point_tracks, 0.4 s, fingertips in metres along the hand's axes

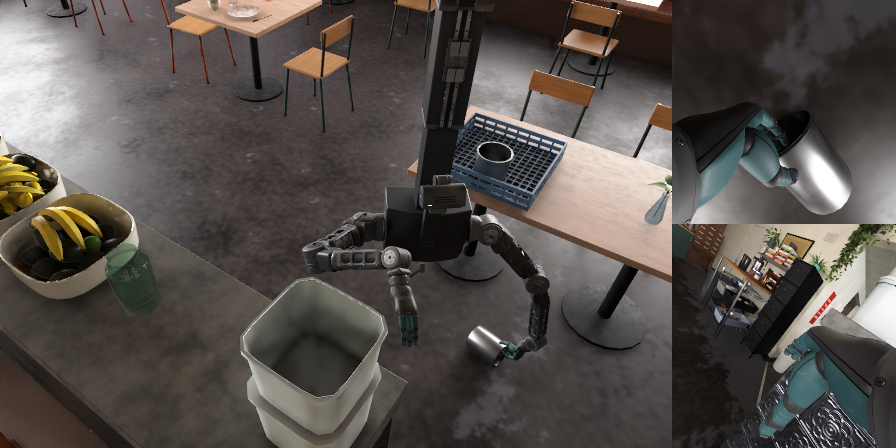R 219 324 1574, 4 94 34, 10 33 -94, 96, tips 15 -12 123, 21 104 125, 4 106 125, -13 106 122. L 817 606 2557, -57 -14 81, -30 -88 -36, 37, tips 15 -20 125, 21 -72 126, 4 -71 125, -12 -72 122. Base. Camera 2334, 0 -73 -69
0: (408.1, 294.7, 1.534)
1: (403.3, 320.5, 1.629)
2: (412.4, 340.7, 1.520)
3 thumb: (0.015, -0.012, 0.123)
4 index: (0.021, 0.104, 0.125)
5 middle: (0.004, 0.106, 0.125)
6 ring: (-0.013, 0.106, 0.122)
10: (522.7, 355.0, 2.460)
11: (500.5, 342.0, 2.547)
12: (502.6, 351.2, 2.567)
13 thumb: (0.015, -0.020, 0.125)
14 index: (0.021, -0.072, 0.126)
15 middle: (0.004, -0.071, 0.125)
16 ring: (-0.012, -0.072, 0.122)
base: (0.000, 0.000, 0.000)

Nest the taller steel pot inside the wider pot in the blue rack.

0: (408.1, 294.6, 1.534)
1: (403.3, 320.4, 1.629)
2: (412.4, 340.6, 1.520)
3 thumb: (0.015, -0.013, 0.123)
4 index: (0.021, 0.106, 0.124)
10: (519.5, 353.3, 2.471)
11: (497.9, 341.6, 2.561)
12: (499.4, 348.2, 2.575)
13 thumb: (0.015, -0.028, 0.125)
14 index: (0.021, -0.062, 0.126)
15 middle: (0.004, -0.063, 0.125)
16 ring: (-0.012, -0.064, 0.122)
